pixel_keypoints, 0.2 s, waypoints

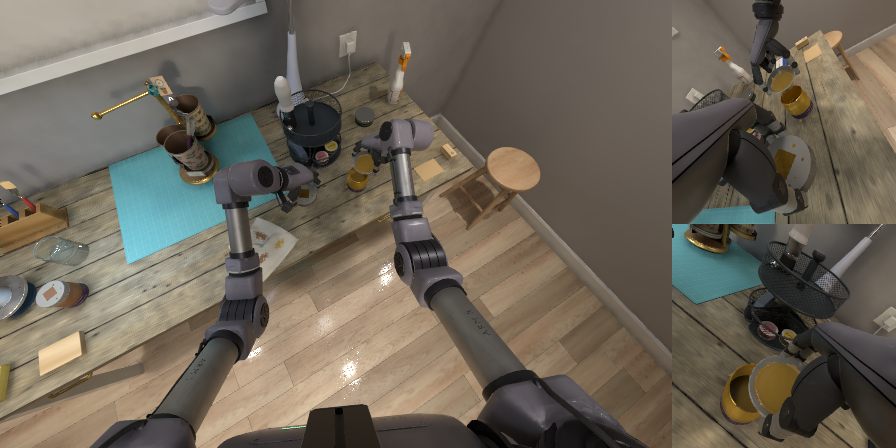R 103 -207 770, -10 44 89, -64 -72 28, 74, tips 15 4 124, 25 95 126, 5 91 125, -12 43 55, -28 40 51. L -94 -89 683, 0 36 93, -67 69 -27, 67, tips 15 -6 125, 24 -87 125, 5 -89 125, -12 -43 56, -28 -40 51. Base. Camera 754, 0 -36 -93

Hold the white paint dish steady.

R537370495537420502522398496t501517500i499491501m500491499r500499501l500499501 L463420500460466503477443497t502476498i500511500m499513498r500500500l500500500 B500500501
